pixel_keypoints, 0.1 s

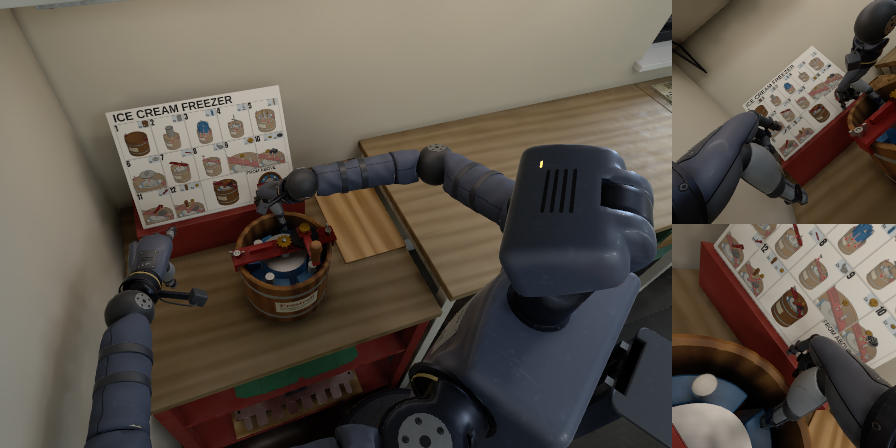R -175 -23 1167, -8 62 78, -70 -59 40, 69, tips 15 -10 123, 15 104 124, 6 44 74, -10 40 66, -21 39 60. L -339 68 901, -10 15 98, 6 99 -14, 69, tips 15 10 123, 15 -104 124, 6 -44 74, -9 -40 66, -21 -39 60. Base. Camera 1063, 6 -62 -78

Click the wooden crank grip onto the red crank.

R432441502445502502424473502t500500500i500500500m500500500r500500499l500500500 L319540500337581499337513500t500500500i500501501m500500501r500500500l500500500 B500500500
